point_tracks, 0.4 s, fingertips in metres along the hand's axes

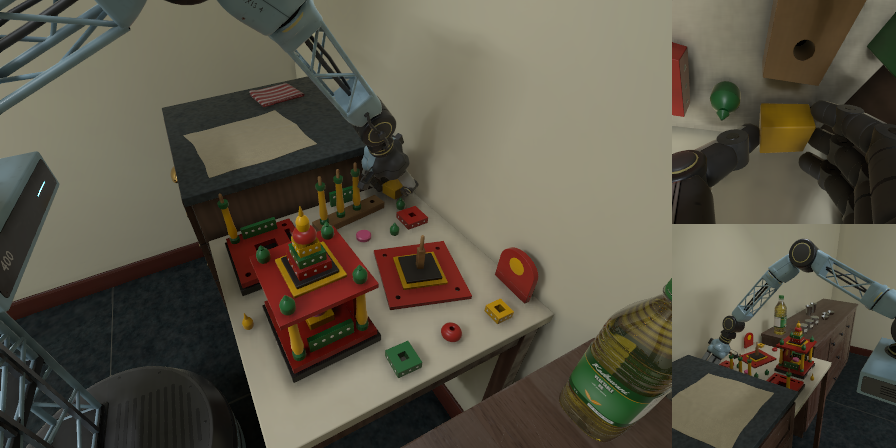R 163 -111 1012, 32 39 86, -71 -51 49, 46, tips 0 -35 176, 30 34 178, 0 34 179, -30 28 177. Base. Camera 1364, -7 -77 -63
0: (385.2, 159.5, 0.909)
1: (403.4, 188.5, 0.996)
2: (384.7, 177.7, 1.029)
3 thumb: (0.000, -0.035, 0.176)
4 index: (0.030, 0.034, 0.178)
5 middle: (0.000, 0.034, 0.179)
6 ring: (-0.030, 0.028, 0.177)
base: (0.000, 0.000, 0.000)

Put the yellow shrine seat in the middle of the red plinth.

0: (385.1, 155.0, 0.901)
1: (401.2, 183.5, 0.992)
2: (386.7, 175.1, 1.017)
3 thumb: (0.000, -0.026, 0.174)
4 index: (0.030, 0.028, 0.177)
5 middle: (0.000, 0.026, 0.177)
